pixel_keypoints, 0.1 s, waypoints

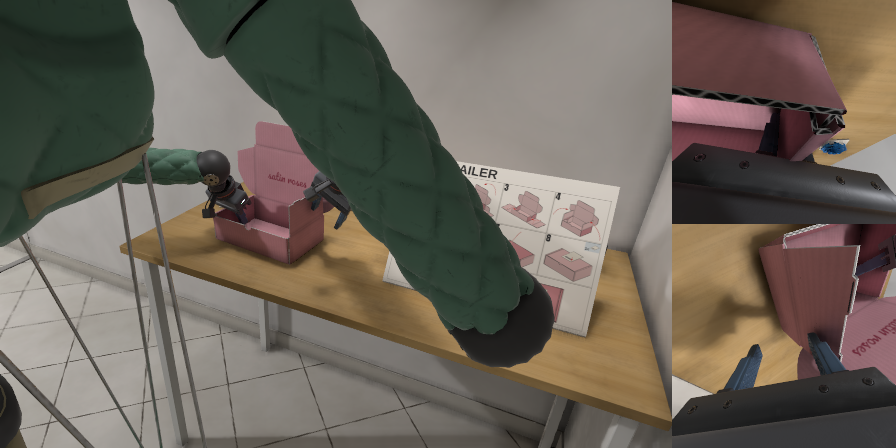R -22 -23 1075, -25 55 80, -76 -62 20, 65. L -271 -14 1238, 16 59 79, -84 -33 42, 14. Base. Camera 562, 3 -90 -44

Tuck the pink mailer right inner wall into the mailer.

R497447509497505513470469510 L389454502401491502408495505 B500500500
